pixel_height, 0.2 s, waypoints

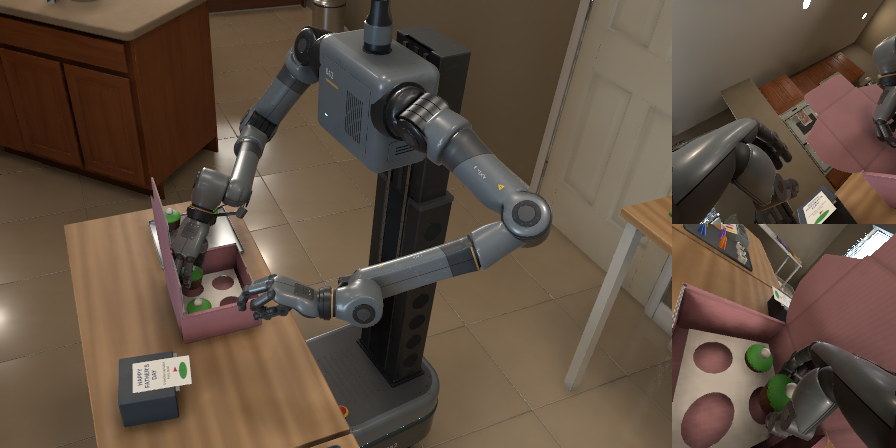R -300 1052 1175, -12 99 1, -34 -3 -94, 47, tips 17 15 124, 26 79 125, 6 79 124, -13 41 62. L -121 908 921, -77 63 1, 63 77 -3, 24, tips 17 -27 123, 25 -67 125, 6 -67 125, -13 -40 67. Base. Camera 1129, 3 60 80, 100 -5 0

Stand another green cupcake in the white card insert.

R191276065500500500485t500503500i500499500m500499500r500500500 L252307220500500500501t500500500i500500500m500500500r500500501
